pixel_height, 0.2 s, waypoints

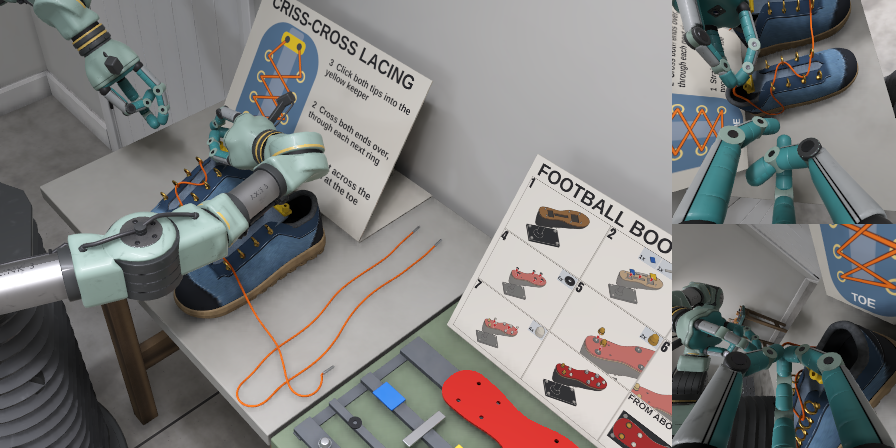R -197 852 1101, -61 34 71, 22 94 -26, 0, tips 0 -9 147, 5 5 145, -5 3 145. L -310 848 1124, 55 78 -30, -52 3 -85, 21, tips 0 -28 101, 12 -7 146, -12 -7 146. Base. Camera 1000, 0 70 72, 100 0 0

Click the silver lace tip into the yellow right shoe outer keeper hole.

R217129153500500499503t500503499i486485488m513491489 L152120153500500500501t500501499i500500500m500500500 B500501500
